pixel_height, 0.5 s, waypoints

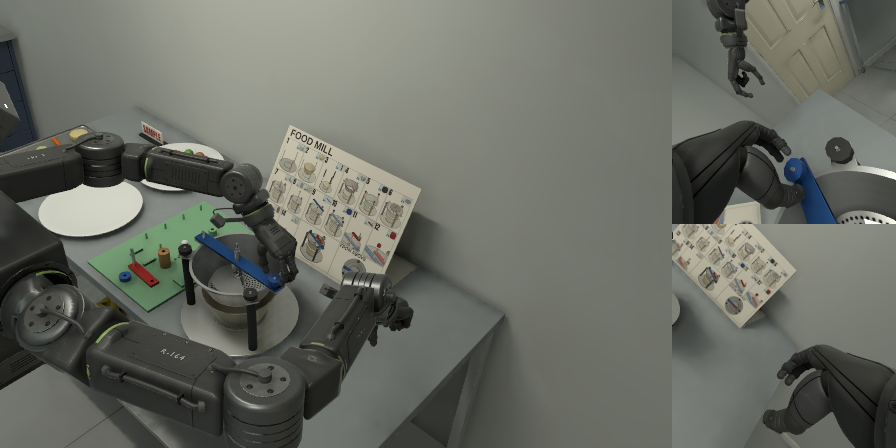R 128 851 800, 0 100 0, 59 0 81, 40, tips 13 13 104, 20 65 105, 5 66 105, -8 34 55, -18 33 50. L -80 873 971, 1 100 0, -79 1 61, 37, tips 13 -14 104, 20 -64 105, 5 -64 105, -8 -33 54, -18 -33 48. Base. Camera 1063, 3 60 80, 100 -5 0

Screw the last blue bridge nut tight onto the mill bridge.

R381331212500500500501t500500500i500500500m500500500r500500500l500500500 L274269200500500500501t500500500i500500500m500500500r500500501l501501502 B500500500
